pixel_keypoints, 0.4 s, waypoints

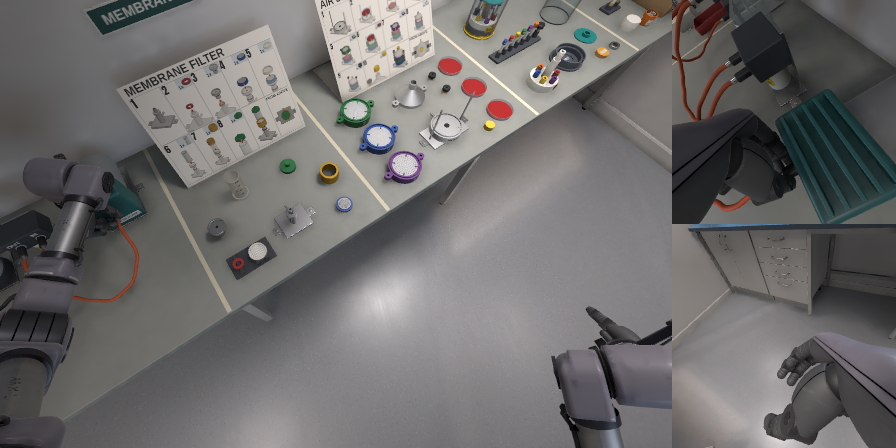R 511 190 593, 14 -35 92, 71 69 16, 45, tips 15 17 124, 23 77 126, 5 77 125, -11 40 66, -27 38 59. L -585 -16 816, 28 8 96, 73 -67 -16, 8, tips 13 -35 124, 21 -59 127, 5 -57 126, -12 -42 56, -28 -40 51. Base. Camera 827, 0 -39 -92

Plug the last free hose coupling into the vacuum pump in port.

R814721500755632501772661499t500499500i500500500m500501500r500500500l500500500 L226481495287473491267505501t503528500i502474498m500471499r500502509l501502508 B500500500
